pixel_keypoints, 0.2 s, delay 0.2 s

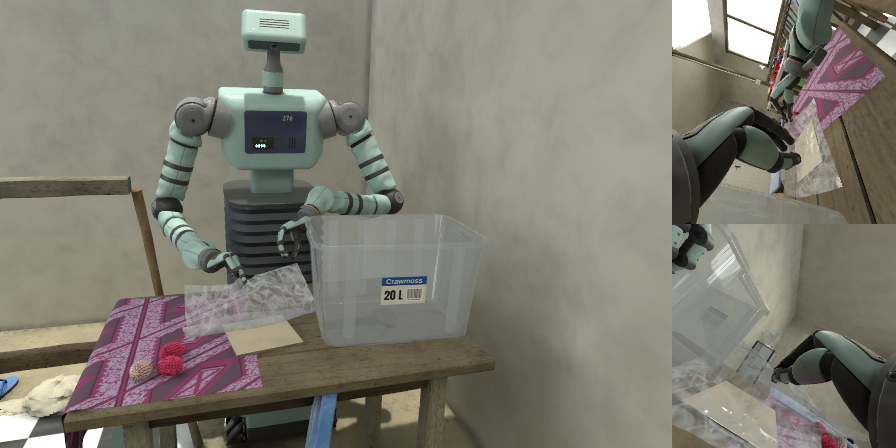R -227 139 1099, 61 69 -38, 27 -63 -73, 0, tips 11 36 105, 14 45 106, 5 38 53. L -126 82 1217, 0 96 -30, 75 19 64, 13, tips 13 -27 105, 18 -52 106, 4 -52 105. Camera 1109, 2 -97 -24

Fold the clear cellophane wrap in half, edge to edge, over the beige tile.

R382534490407593497408585491t503515495i503485494m500500500 L454481500459545502447543498t501501499i500499500m500500500
